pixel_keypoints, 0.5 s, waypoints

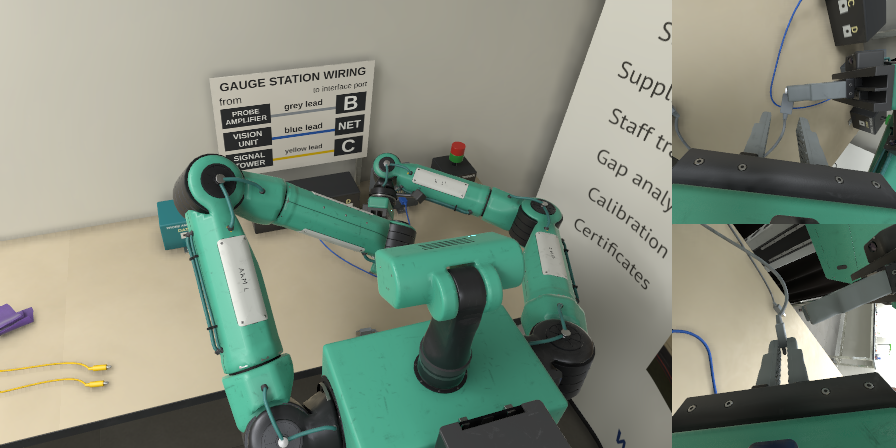R 94 67 1340, -16 96 -25, -22 -28 -93, 9. L 114 78 1286, 0 19 98, 40 -90 18, 32. Base. Camera 1927, 3 -74 -67

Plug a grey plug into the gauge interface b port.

R545469500539541497537539503 L552538532552535529543566529 B500500500
